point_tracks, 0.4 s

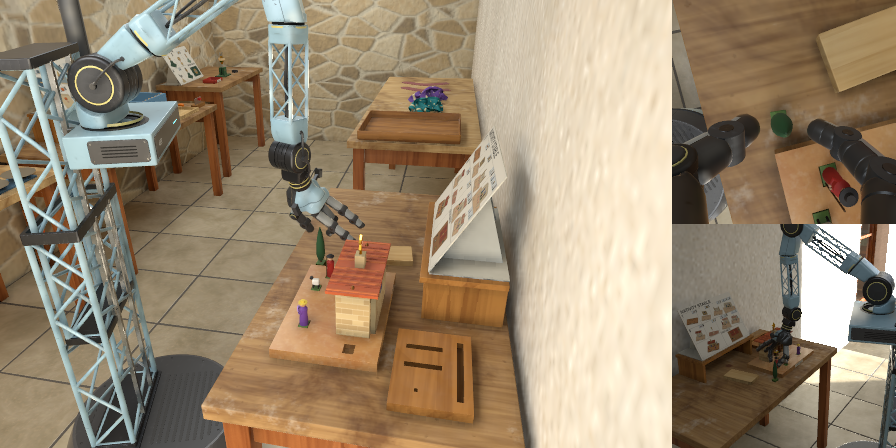R -50 12 1463, 24 68 70, 87 16 -46, 42, tips 0 -34 176, 30 124 157, 0 31 178, -30 125 157. Camera 789, -2 -90 -45
0: (306.3, 198.2, 1.379)
1: (309.0, 225.6, 1.477)
2: (327.1, 228.9, 1.449)
3: (0.000, -0.034, 0.176)
4: (0.030, 0.124, 0.157)
5: (0.000, 0.031, 0.178)
6: (-0.030, 0.125, 0.157)

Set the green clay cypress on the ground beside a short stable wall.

0: (306.8, 212.0, 1.398)
1: (309.6, 238.2, 1.496)
2: (327.5, 241.8, 1.467)
4: (0.030, 0.124, 0.158)
6: (-0.030, 0.124, 0.158)
